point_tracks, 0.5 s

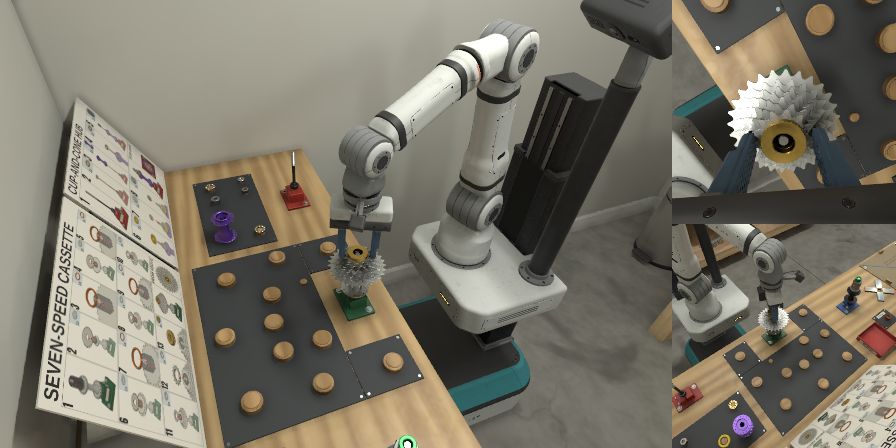R 43 51 866, -3 75 66, -100 -6 3, 50. Camera 762, 3 -75 -66
0: (360.8, 201.2, 0.787)
1: (374.7, 250.3, 0.865)
2: (339.0, 248.1, 0.867)

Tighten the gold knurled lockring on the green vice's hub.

0: (361.3, 194.5, 0.777)
1: (379.2, 244.9, 0.855)
2: (335.5, 242.5, 0.857)
